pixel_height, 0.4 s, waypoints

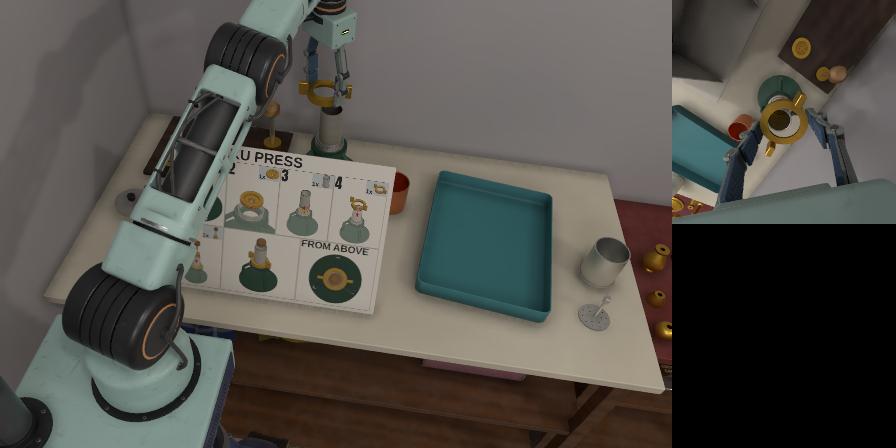R 23 705 1015, 1 100 3, -66 -1 75, 75. Base. Camera 964, 5 75 67, 100 -6 0

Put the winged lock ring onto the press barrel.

R332095238500511499489 B500500500
